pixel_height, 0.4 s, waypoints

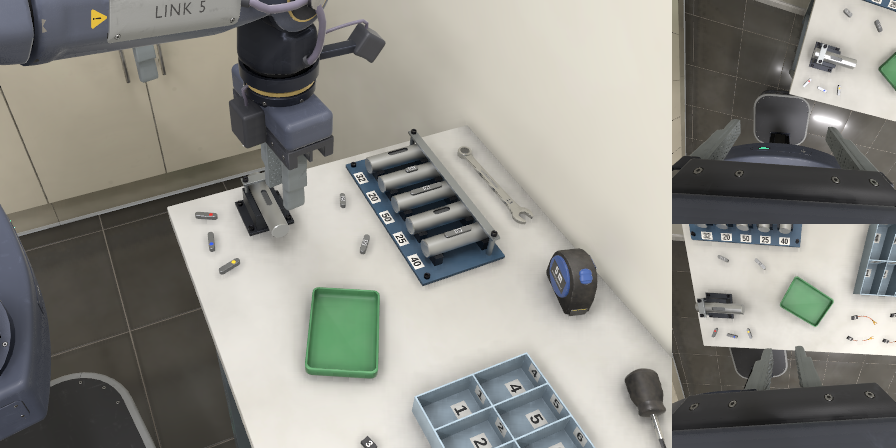R -45 479 501, -1 100 0, 52 0 -85, 28. L -238 443 700, 0 100 0, 54 0 -84, 110. Camera 699, 1 73 68, 100 -2 0

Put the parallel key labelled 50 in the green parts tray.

R379162157501509499490 L126044256500500500500
